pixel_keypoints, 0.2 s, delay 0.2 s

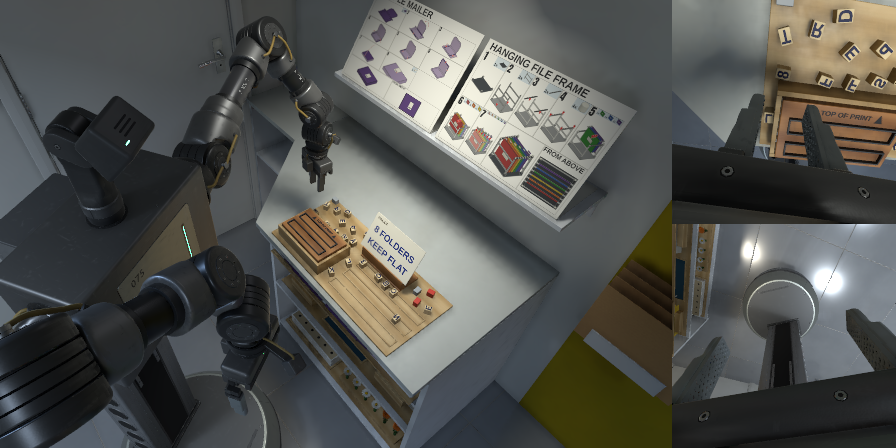R -135 259 830, -3 68 73, -33 69 -65, 110. L -62 -130 1572, -4 68 73, 55 62 -56, 37. Camera 1223, 3 -68 -73

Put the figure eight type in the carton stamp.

R414673500 L480428543484474543476462539
